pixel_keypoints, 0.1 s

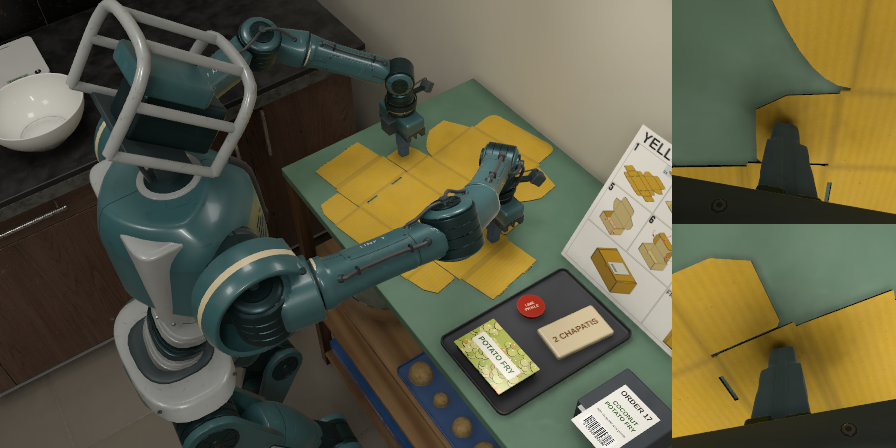R 319 23 1586, 9 67 74, 52 60 -61, 0. L 153 -168 1777, 10 66 74, 52 60 -61, 0. Base. Camera 1243, -10 -66 -74

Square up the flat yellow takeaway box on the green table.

R659458503652514503658523503 L564332502569397501563387503 B500500500
